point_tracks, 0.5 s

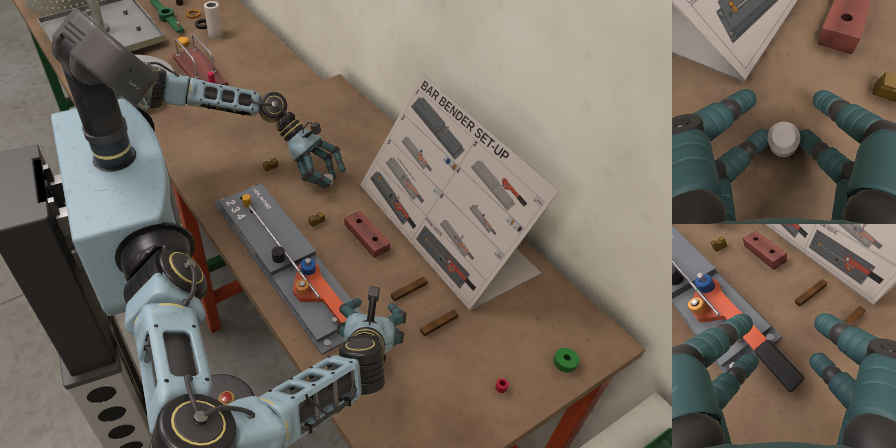R 68 167 1184, 13 -21 97, 99 13 -11, 47, tips 19 -32 131, 19 31 131, -19 30 131, -19 -31 131. L -14 -120 1626, 64 76 12, -59 59 -55, 43, tips 19 30 131, 19 -29 131, -19 -19 130, -19 19 130. Base. Camera 1145, 0 -68 -73
0: (366.8, 339.3, 1.067)
1: (354.3, 311.8, 1.187)
2: (390.6, 316.9, 1.180)
3: (0.019, -0.032, 0.131)
4: (0.019, 0.031, 0.131)
5: (-0.019, 0.030, 0.131)
6: (-0.019, -0.031, 0.131)
10: (298.2, 138.0, 1.612)
11: (321.7, 181.8, 1.609)
12: (336.6, 168.2, 1.643)
13: (0.019, 0.030, 0.131)
14: (0.019, -0.029, 0.131)
15: (-0.019, -0.019, 0.130)
16: (-0.019, 0.019, 0.130)
base: (0.000, 0.000, 0.000)

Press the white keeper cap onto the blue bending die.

0: (366.7, 339.2, 1.067)
1: (354.3, 311.7, 1.187)
2: (390.5, 316.9, 1.180)
4: (0.019, 0.032, 0.131)
6: (-0.019, -0.030, 0.131)
10: (297.7, 124.5, 1.531)
11: (316.9, 172.8, 1.522)
12: (335.8, 160.3, 1.553)
13: (0.019, 0.029, 0.131)
15: (-0.019, -0.001, 0.123)
16: (-0.019, 0.001, 0.123)
